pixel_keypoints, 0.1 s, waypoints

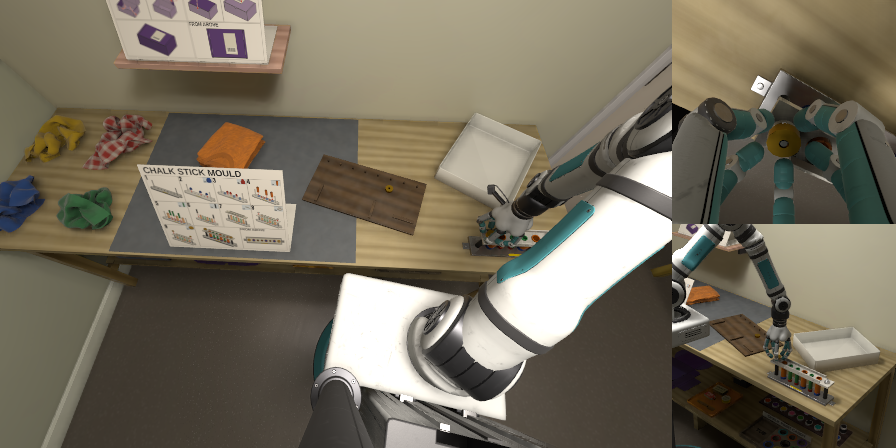R 490 29 853, 0 44 90, 89 41 -20, 38, tips 0 -27 146, 26 -8 147, 16 22 147, -15 21 147, -25 -8 146. Base. Head 12 64. Camera 895, 0 -44 -90

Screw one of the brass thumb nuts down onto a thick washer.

R677486500645518487663507513t500500500i501500500m500500500r499501500l499499500 B500500500 E495498
